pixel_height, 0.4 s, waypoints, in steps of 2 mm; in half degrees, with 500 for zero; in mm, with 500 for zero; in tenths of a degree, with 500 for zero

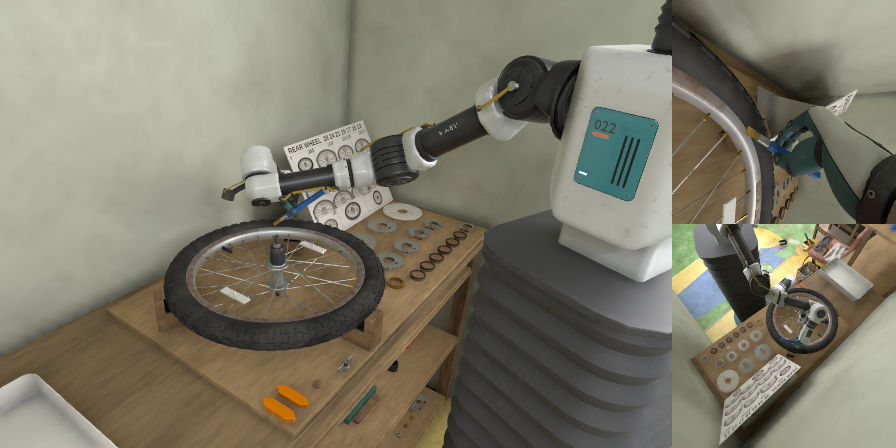R -96 541 1154, 56 82 15, -26 0 97, 9, tips 16 33 125, 23 57 126, 7 57 125, -10 43 56, -22 42 51. Base. Camera 1477, 2 45 89, 100 -4 0

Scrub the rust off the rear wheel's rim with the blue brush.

R291208467500500500491t503522492i498488495m499491495r500500500l501499501 B500500500
